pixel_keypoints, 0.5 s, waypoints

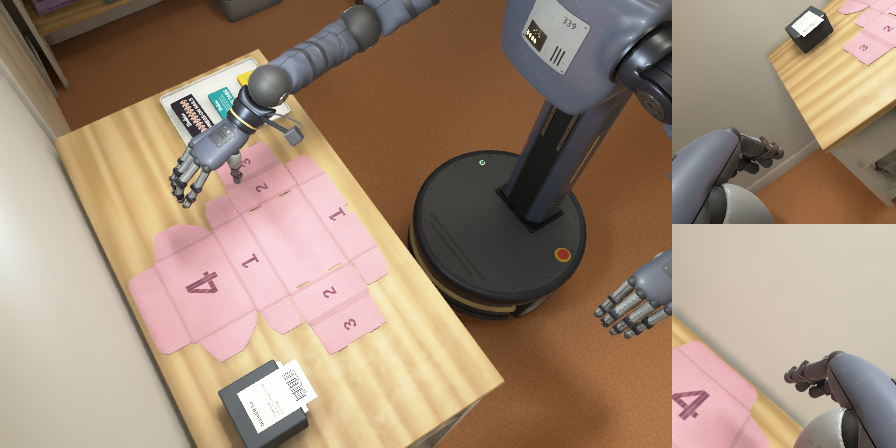R -230 -64 1116, -26 64 72, -71 38 -59, 96, tips 15 -12 123, 21 106 124, 4 106 125, -13 107 122, -28 104 102. L 463 114 941, 1 47 88, 85 -46 24, 96, tips 15 12 123, 21 -106 124, 4 -106 125, -13 -107 122, -28 -104 102. Base. Camera 1891, -1 -47 -88

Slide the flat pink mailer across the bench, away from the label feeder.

R378351589418380576370422624t500500500i500500500m500500500r500500500l500500500 L828560500 B500500500
